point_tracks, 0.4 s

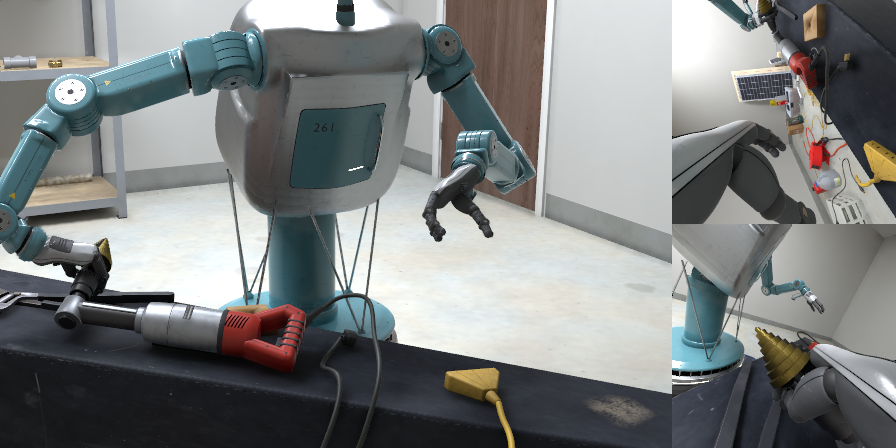R -454 118 1798, 25 76 61, 97 -20 -15, 0, tips 13 57 113, 20 47 120, 4 46 122. L 225 15 1690, 27 77 -58, 92 -2 40, 85, tips 15 3 124, 21 -96 125, 4 -97 125. Camera 1101, 0 -96 -27
0: (67.9, 238.3, 1.725)
1: (89.6, 286.7, 1.799)
2: (99.5, 284.6, 1.797)
3: (0.013, 0.057, 0.113)
4: (0.020, 0.047, 0.120)
5: (0.004, 0.046, 0.122)
10: (439.1, 181.2, 1.760)
11: (487.0, 230.5, 1.711)
12: (436.1, 232.1, 1.669)
13: (0.015, 0.003, 0.124)
14: (0.021, -0.096, 0.125)
15: (0.004, -0.097, 0.125)

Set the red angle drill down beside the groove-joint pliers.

0: (76.1, 237.9, 1.737)
1: (85.2, 290.3, 1.803)
2: (95.6, 289.6, 1.803)
3: (0.022, 0.086, 0.092)
4: (0.020, 0.026, 0.106)
5: (0.006, 0.032, 0.113)
10: (439.4, 181.1, 1.760)
11: (487.2, 230.3, 1.711)
12: (436.2, 231.9, 1.670)
14: (0.022, -0.097, 0.125)
15: (0.005, -0.097, 0.125)
